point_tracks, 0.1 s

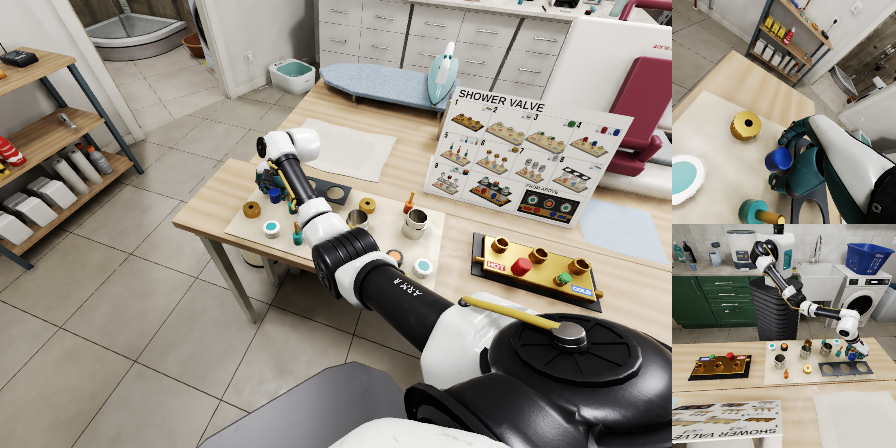R -177 -90 828, -2 63 78, -84 -43 33, 44, tips 15 17 125, 24 76 125, 7 76 125, -10 40 66, -21 39 59. Base. Camera 630, 2 -63 -78
0: (266.5, 158.2, 0.735)
1: (282.3, 196.1, 0.818)
2: (265.1, 187.4, 0.839)
3: (0.015, 0.017, 0.125)
4: (0.024, 0.076, 0.125)
5: (0.007, 0.076, 0.125)
6: (-0.010, 0.040, 0.066)
7: (-0.021, 0.039, 0.059)
base: (0.000, 0.000, 0.000)

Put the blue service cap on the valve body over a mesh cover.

0: (266.5, 158.2, 0.734)
1: (281.2, 195.6, 0.819)
2: (266.1, 187.9, 0.837)
3: (0.015, 0.024, 0.125)
4: (0.024, 0.070, 0.125)
5: (0.007, 0.070, 0.125)
6: (-0.010, 0.041, 0.065)
base: (0.000, 0.000, 0.001)
